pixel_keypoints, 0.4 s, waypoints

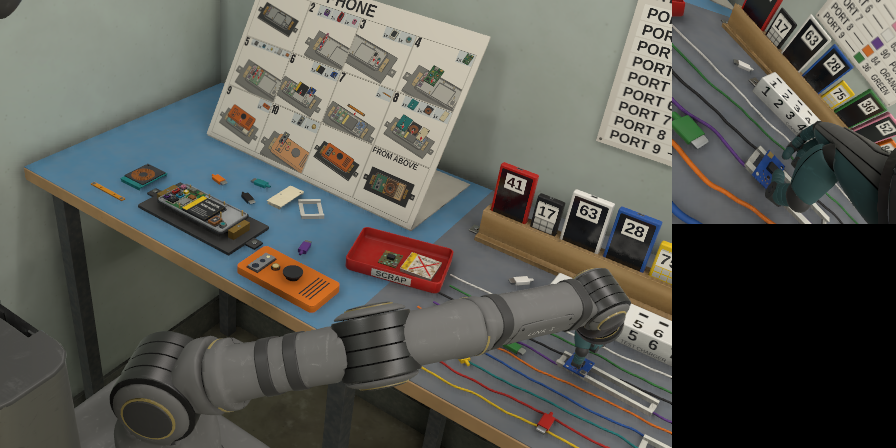R 373 202 1138, -8 82 56, 63 -40 67, 8, tips 14 24 90, 15 54 92, 5 37 62. Base. Camera 804, 7 -82 -56

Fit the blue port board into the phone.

R763618508737716506746700509t501499500i500501500m500500500
